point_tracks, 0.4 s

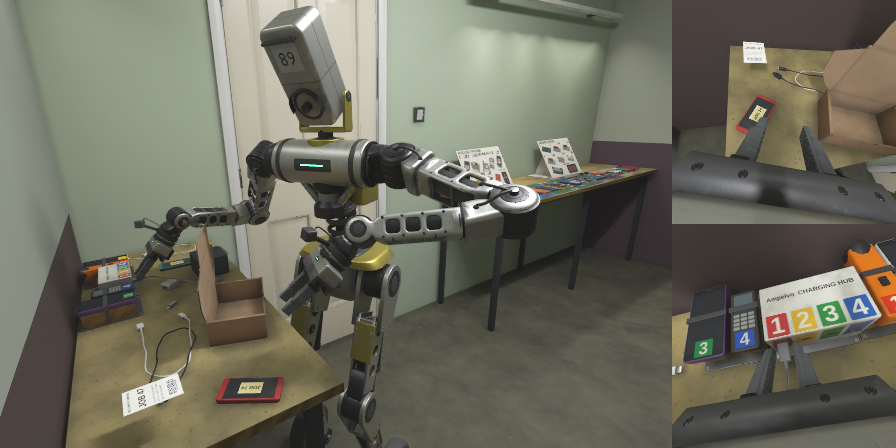R -613 156 1142, -54 83 -11, -53 -23 82, 26. L -99 160 752, -73 69 4, -22 -28 93, 46. Base. Camera 523, -3 -96 -29
0: (161.6, 240.6, 1.155)
1: (139.5, 275.4, 1.123)
2: (138.2, 270.4, 1.160)
10: (329.0, 260.7, 0.748)
11: (285.3, 293.1, 0.783)
12: (288.4, 308.6, 0.721)
base: (0.000, 0.000, 0.000)

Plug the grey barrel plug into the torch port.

0: (171.2, 233.1, 1.141)
1: (152.4, 269.4, 1.099)
2: (147.1, 265.5, 1.129)
10: (329.1, 260.7, 0.748)
11: (285.4, 293.1, 0.783)
12: (288.5, 308.6, 0.721)
